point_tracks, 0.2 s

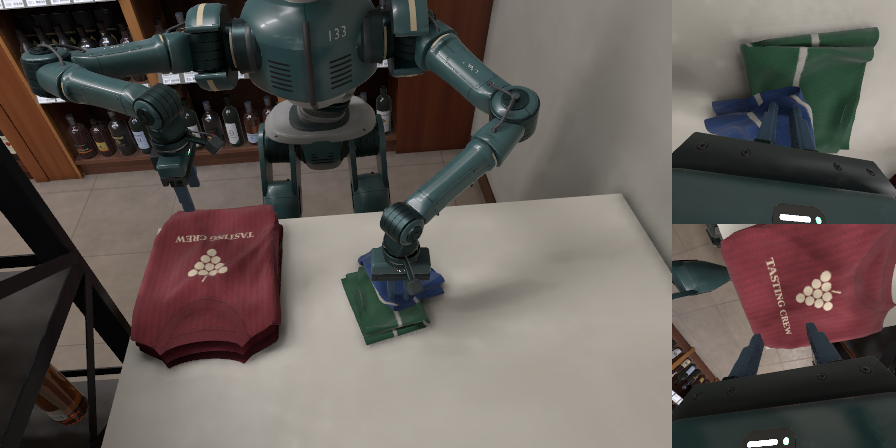R -292 -61 1004, 5 67 74, 5 74 -67, 60. L 129 143 1028, 6 69 72, -100 2 7, 18. Base. Camera 1678, -6 -68 -73
0: (172.7, 145.9, 0.915)
1: (193.0, 179.0, 1.031)
2: (187.0, 206.9, 0.977)
10: (399.4, 255.1, 0.941)
11: (388.5, 292.6, 1.029)
12: (406.9, 292.5, 1.027)
base: (0.000, 0.000, 0.000)

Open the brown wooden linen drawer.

0: (172.8, 146.0, 0.915)
1: (193.1, 179.1, 1.031)
2: (187.1, 207.0, 0.977)
10: (399.8, 254.1, 0.948)
11: (388.8, 291.5, 1.036)
12: (407.0, 290.6, 1.035)
